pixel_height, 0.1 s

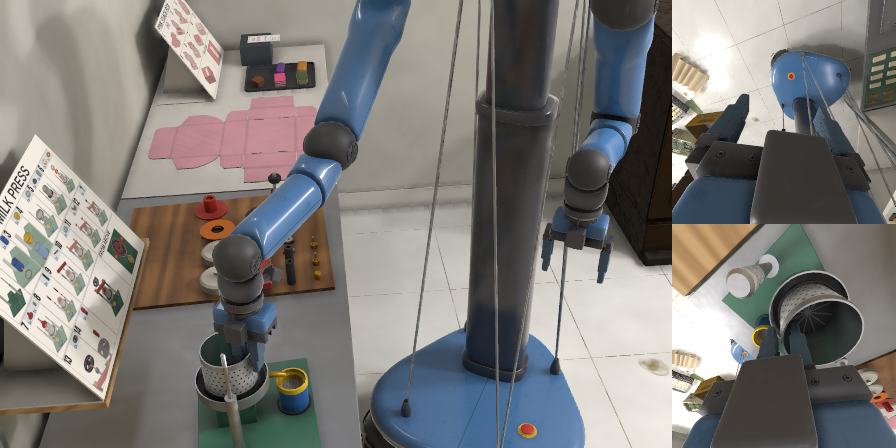R -200 964 998, -2 100 0, -94 -2 34, 20. L 411 961 1214, 0 100 0, -90 0 43, 94. Base. Camera 1115, -3 57 82, 100 5 0

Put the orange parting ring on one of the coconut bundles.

R248355162500500499500 B500500500
